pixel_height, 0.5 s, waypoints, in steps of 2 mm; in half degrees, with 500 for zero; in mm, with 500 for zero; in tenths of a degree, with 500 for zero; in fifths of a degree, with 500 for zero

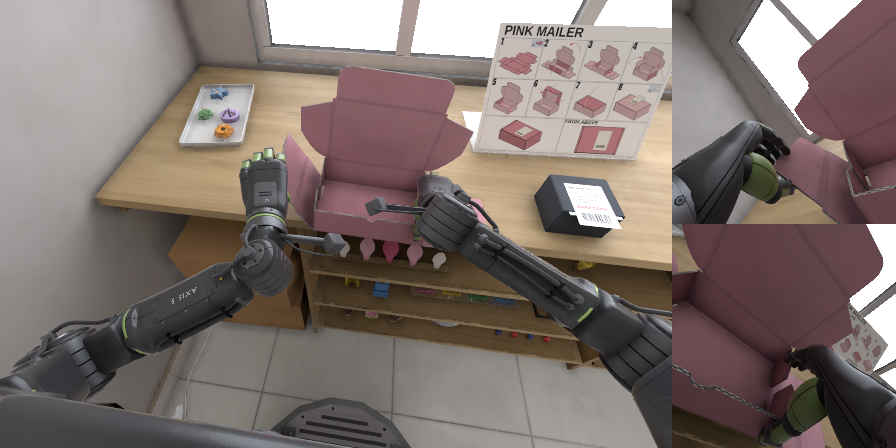R 176 507 419, 8 96 26, 21 -27 94, 96, tips 16 -11 123, 21 106 124, 3 106 125, -12 107 122, -28 103 103. L -107 427 435, -9 63 78, 5 78 -62, 32, tips 11 -22 125, 21 -70 125, 4 -70 125, -12 -67 122, -28 -69 109. Base. Head 8 53. Camera 1369, 0 80 60, 100 0 0

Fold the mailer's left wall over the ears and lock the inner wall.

R418216423493499502491t500503500i500500500m504481503r500500499l500501499 L311173475467506498485t504495499i500502500m500501500r500498500l500498500 B500500500 E500499
